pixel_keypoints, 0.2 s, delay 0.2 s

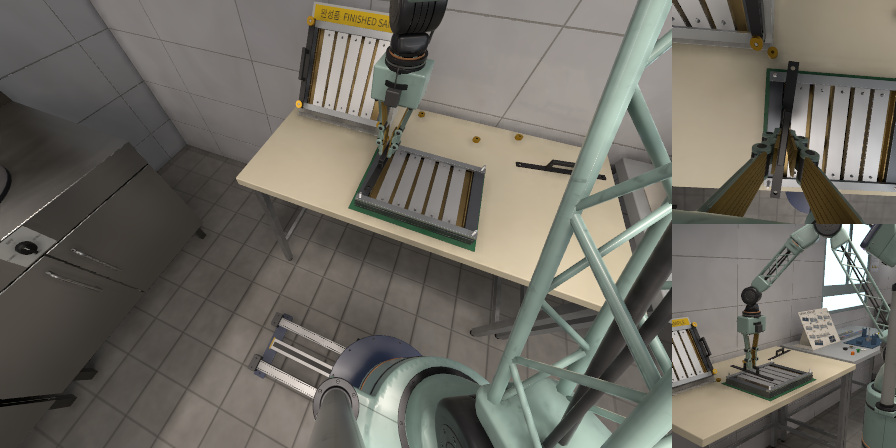R 159 -237 728, 2 52 86, 89 38 -25, 13. Base. Camera 634, 0 -51 -86

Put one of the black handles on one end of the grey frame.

R546338518537388513543390519 B500500500
